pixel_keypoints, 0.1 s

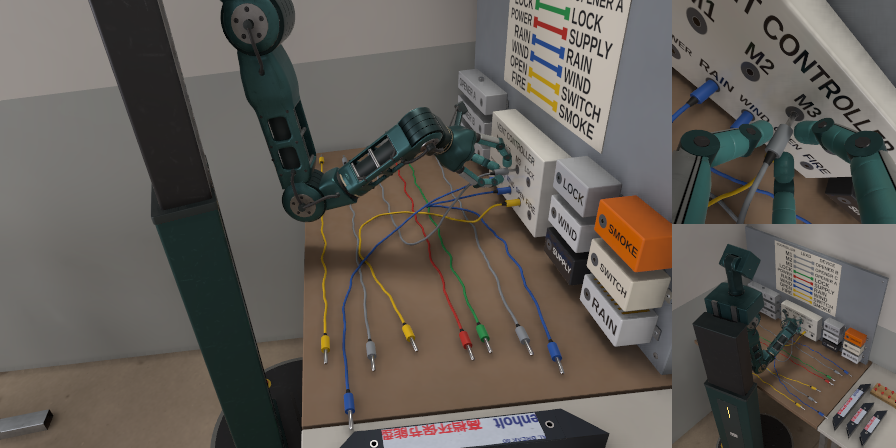R 343 -117 1011, 88 33 33, 21 34 -92, 23, tips 0 -20 153, 16 9 152, -18 10 153. Base. Camera 605, -11 -85 -52

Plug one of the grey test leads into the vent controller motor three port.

R609397514653415507663422500t500500500i500500500m501500499 B500500500
